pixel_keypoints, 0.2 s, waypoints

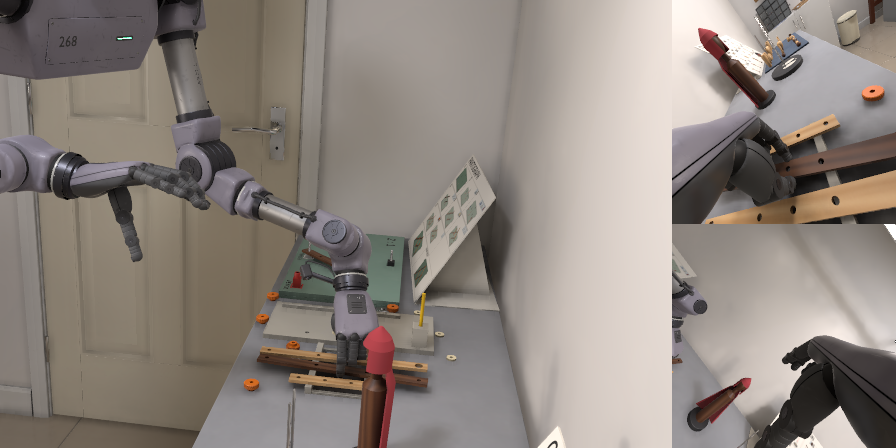R -234 5 1043, 61 79 -2, 79 -61 -6, 96, tips 15 -12 123, 26 105 124, 5 106 125, -16 106 122, -40 102 103. L 12 259 1352, -6 95 30, -14 -31 94, 6, tips 12 -31 124, 22 -61 125, 5 -44 68, -11 -40 60, -27 -38 55. Base. Camera 690, 6 -95 -31

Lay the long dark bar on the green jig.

Ri500500500m500500500r500500500 L510605498506693496507700501t505479493i498520492m500500497r500499497l500499498 B500500500
